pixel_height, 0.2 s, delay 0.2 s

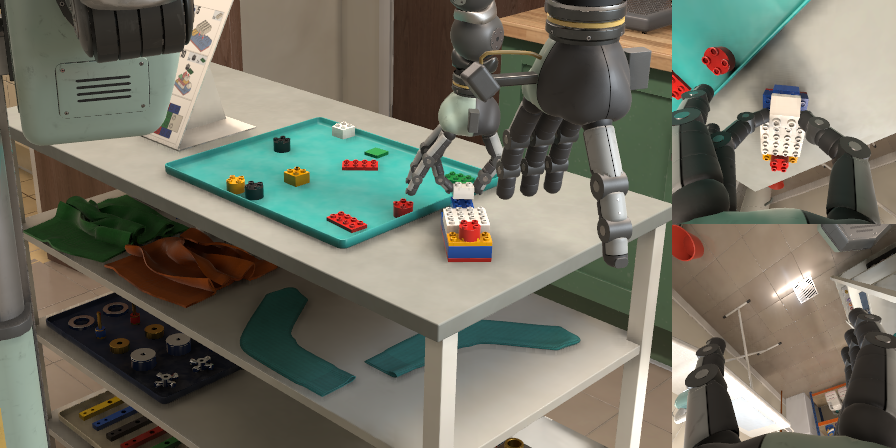R 189 358 838, 0 100 0, -29 0 96, 126, tips 0 -75 145, 23 74 147, 0 74 147, -23 74 147. L 189 627 1576, -5 100 0, 100 5 0, 26, tips 0 23 144, 23 -78 145, 0 -21 146, -23 -81 144. Base. Camera 702, 0 40 92, 100 1 0

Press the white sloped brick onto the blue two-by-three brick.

R568209345 L462188067500500500485t500487495i500499500m500519493r500500500 B500500500
